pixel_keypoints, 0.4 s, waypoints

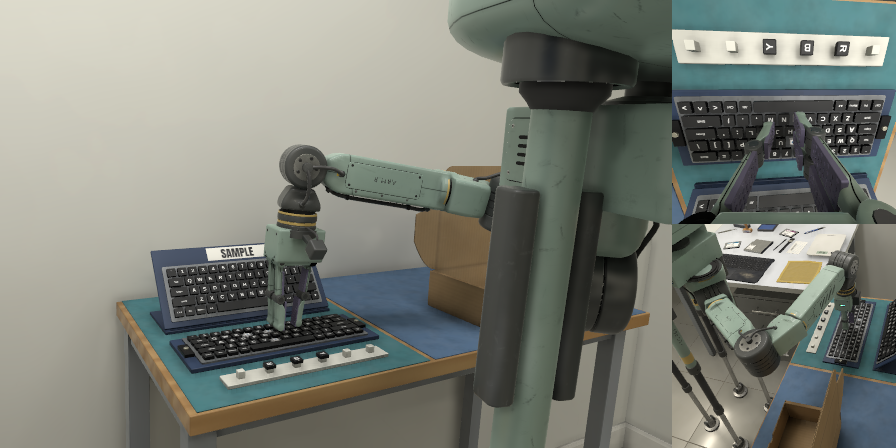R -81 150 927, -11 98 13, -85 -3 -53, 24. Camera 352, 5 -98 -17

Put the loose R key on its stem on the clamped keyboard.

R441547384451662393424668390
